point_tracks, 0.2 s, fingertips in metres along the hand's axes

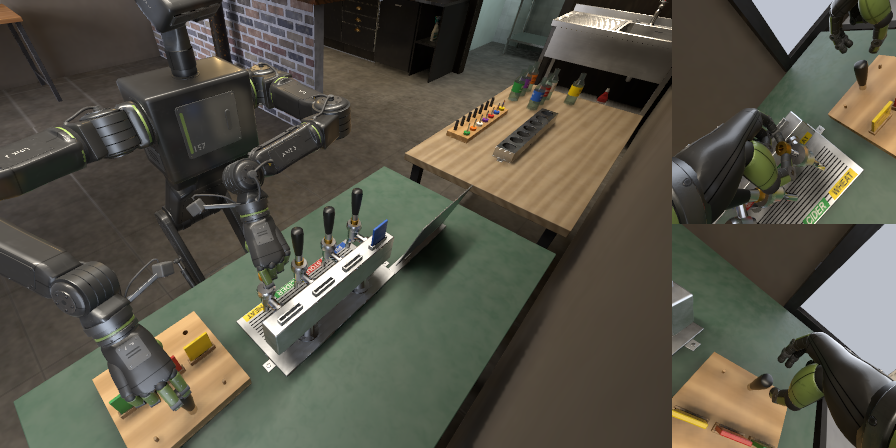R -289 281 590, -2 72 69, 72 49 -49, 40, tips 14 19 125, 24 75 125, 6 74 125, -10 40 66, -22 39 60. L -153 117 727, -4 72 69, -48 -62 62, 8, tips 18 -30 107, 18 -62 108, 6 -45 63, -10 -43 56, -22 -41 51. Base. Camera 1590, 3 -73 -69
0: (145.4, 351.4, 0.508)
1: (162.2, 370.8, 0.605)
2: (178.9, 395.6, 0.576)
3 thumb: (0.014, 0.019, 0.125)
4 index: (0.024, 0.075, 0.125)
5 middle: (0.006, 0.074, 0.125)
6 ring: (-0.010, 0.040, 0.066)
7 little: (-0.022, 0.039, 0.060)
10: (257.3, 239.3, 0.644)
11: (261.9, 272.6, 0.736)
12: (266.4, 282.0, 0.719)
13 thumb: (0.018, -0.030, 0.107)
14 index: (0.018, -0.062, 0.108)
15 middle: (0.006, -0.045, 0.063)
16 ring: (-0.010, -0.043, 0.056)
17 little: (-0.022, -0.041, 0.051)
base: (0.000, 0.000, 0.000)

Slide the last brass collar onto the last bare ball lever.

0: (145.3, 351.3, 0.507)
1: (162.2, 370.8, 0.604)
2: (178.9, 395.5, 0.575)
3 thumb: (0.015, 0.019, 0.125)
4 index: (0.024, 0.074, 0.125)
6 ring: (-0.010, 0.040, 0.065)
10: (257.5, 241.3, 0.647)
11: (262.7, 275.4, 0.737)
12: (265.9, 282.1, 0.724)
13 thumb: (0.018, -0.035, 0.104)
14 index: (0.019, -0.055, 0.105)
15 middle: (0.006, -0.045, 0.062)
16 ring: (-0.010, -0.044, 0.056)
17 little: (-0.021, -0.040, 0.051)
